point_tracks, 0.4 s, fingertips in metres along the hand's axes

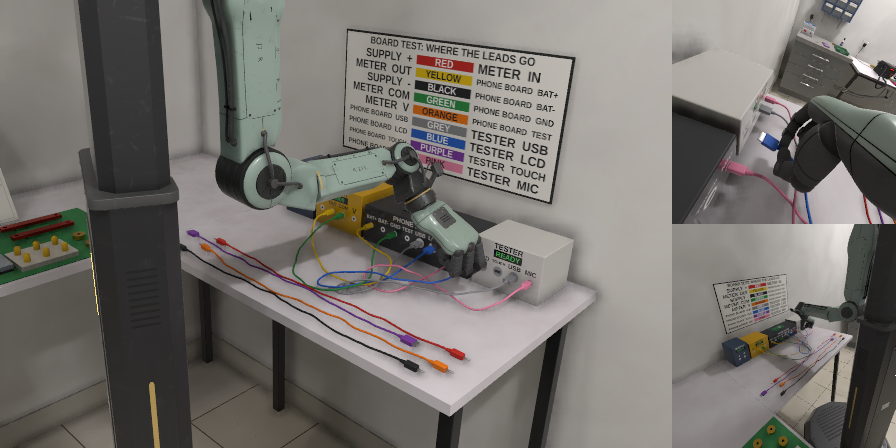R 254 101 1352, 17 83 54, 65 32 -69, 0, tips 22 44 129, 27 62 131, 8 54 76, -13 52 68. Base. Camera 643, 3 -93 -38
0: (455.4, 223.9, 1.288)
1: (455.7, 270.8, 1.359)
2: (463.3, 274.4, 1.345)
3 thumb: (0.022, 0.044, 0.129)
4 index: (0.027, 0.062, 0.131)
5 middle: (0.008, 0.054, 0.076)
6 ring: (-0.013, 0.052, 0.068)
base: (0.000, 0.000, 0.000)

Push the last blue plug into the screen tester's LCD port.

0: (460.6, 228.6, 1.287)
1: (461.4, 275.4, 1.358)
2: (469.2, 279.2, 1.343)
3 thumb: (0.023, 0.052, 0.125)
4 index: (0.027, 0.055, 0.127)
